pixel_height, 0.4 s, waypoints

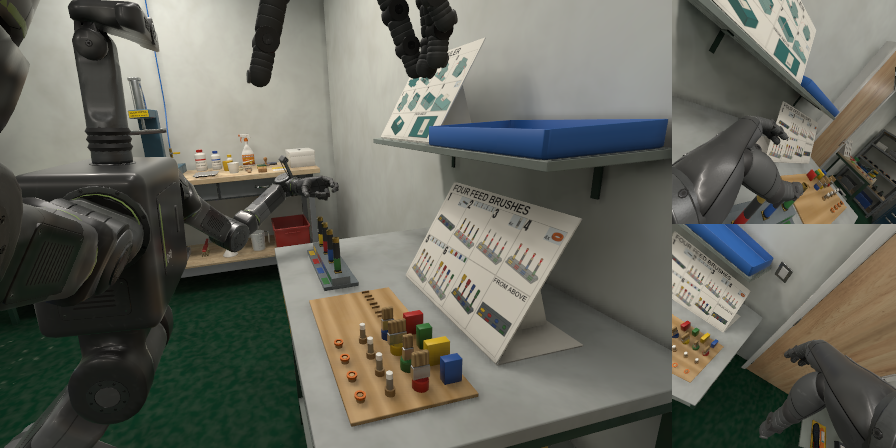R 7 -35 287, 1 100 0, 98 -1 21, 96, tips 15 -12 123, 21 106 124, 4 106 125, -13 107 122, -28 104 102. L -67 227 1166, 16 16 -97, -97 19 -13, 69, tips 15 -6 125, 24 -90 125, 6 -91 125, -10 -41 66, -21 -39 60. Base. Camera 462, -2 28 96, 100 7 0

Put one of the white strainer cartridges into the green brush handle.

R342063498 L323199227531517491465t500483500i500520500m500520500r500500500l500500500 B500500500
